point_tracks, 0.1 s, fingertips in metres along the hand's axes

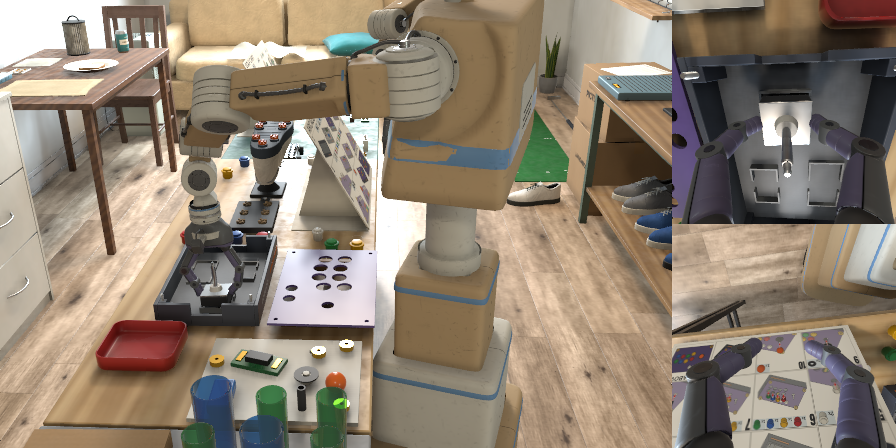R 133 -189 1772, 2 91 42, -22 42 -88, 46, tips 0 -32 146, 0 31 147. L -236 128 1390, 8 93 36, -100 5 7, 47, tips 0 34 145, 0 -29 146. Base. Camera 749, -2 -90 -43
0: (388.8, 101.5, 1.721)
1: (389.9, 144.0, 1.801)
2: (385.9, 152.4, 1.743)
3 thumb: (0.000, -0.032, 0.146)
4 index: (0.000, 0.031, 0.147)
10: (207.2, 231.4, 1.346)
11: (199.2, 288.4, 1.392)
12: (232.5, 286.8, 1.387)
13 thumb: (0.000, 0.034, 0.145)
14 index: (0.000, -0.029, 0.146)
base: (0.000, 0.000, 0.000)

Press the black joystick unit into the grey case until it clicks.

0: (388.8, 101.5, 1.721)
1: (390.0, 143.9, 1.801)
2: (386.0, 152.4, 1.743)
10: (208.1, 232.8, 1.343)
11: (202.9, 288.5, 1.392)
12: (228.9, 287.8, 1.388)
13 thumb: (0.000, 0.001, 0.133)
14 index: (0.000, 0.018, 0.122)
